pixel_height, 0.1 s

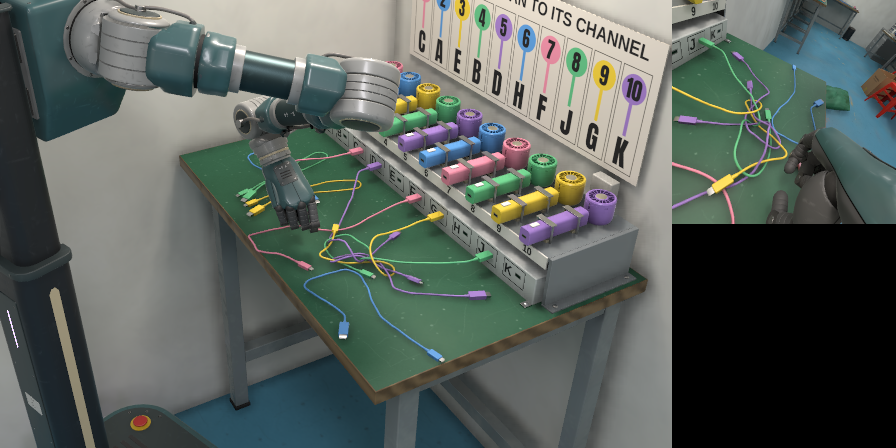R -52 844 1278, 18 98 13, 39 5 -92, 11, tips 18 29 106, 17 66 108, 7 43 74, -10 40 66, -22 39 60. Base. Camera 892, 0 55 83, 100 0 0

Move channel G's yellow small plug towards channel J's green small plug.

R316221049500469499499t500500500i500500500m500500500r500500500l500501499 B500500500
